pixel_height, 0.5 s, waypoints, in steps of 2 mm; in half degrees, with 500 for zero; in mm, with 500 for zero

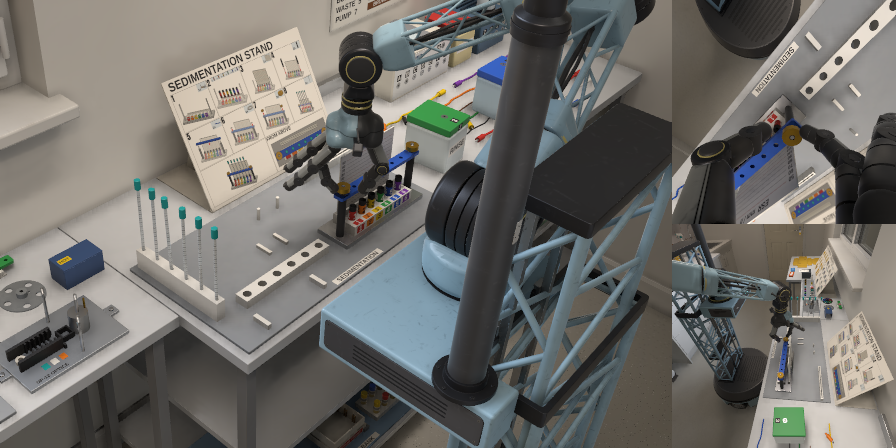R 87 1011 1467, 0 100 -1, -100 0 1, 37, tips 0 -29 176, 30 122 160, 0 32 179, -30 125 157. Camera 1952, 4 60 80, 100 -6 0

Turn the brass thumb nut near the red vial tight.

R348175470500501500491t500500500i500504496m500490498r500500500
